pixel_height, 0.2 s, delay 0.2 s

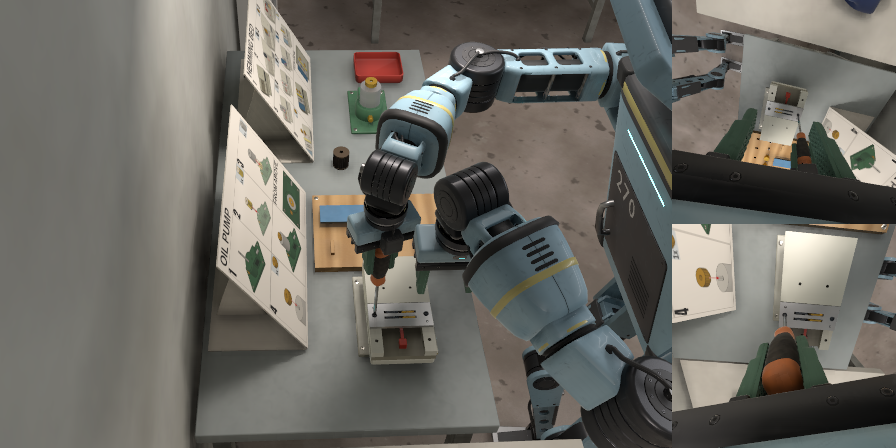R 102 972 773, 0 100 0, 93 0 36, 29. L 185 846 637, 0 100 9, -100 0 -5, 60. Base. Camera 1193, 2 75 66, 100 -3 0

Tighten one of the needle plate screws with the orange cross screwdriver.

R381263218500607500471 L444283347 B500500500
